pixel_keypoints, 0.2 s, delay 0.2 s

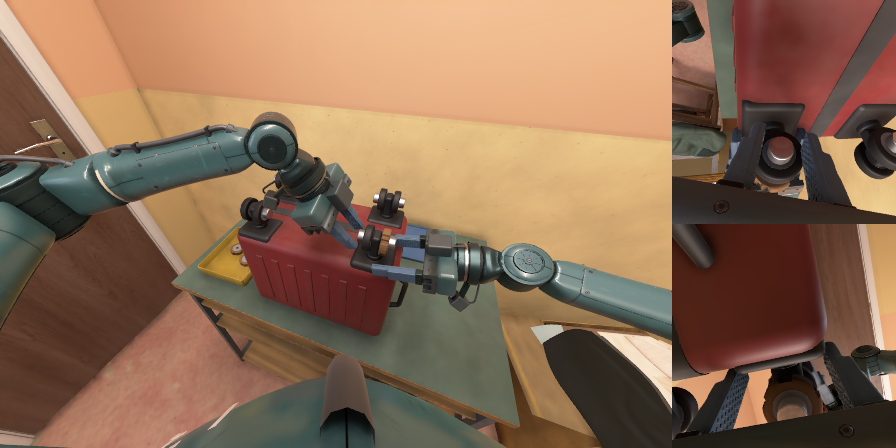R 89 57 422, -91 -4 40, -34 61 -71, 68. L 32 17 415, 55 60 58, 33 -79 51, 34. Base. Head 2 41. Camera 591, 0 -76 -65

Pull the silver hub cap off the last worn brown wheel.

R619555496552524490544568508 L477432458521485471512524461 B500500500
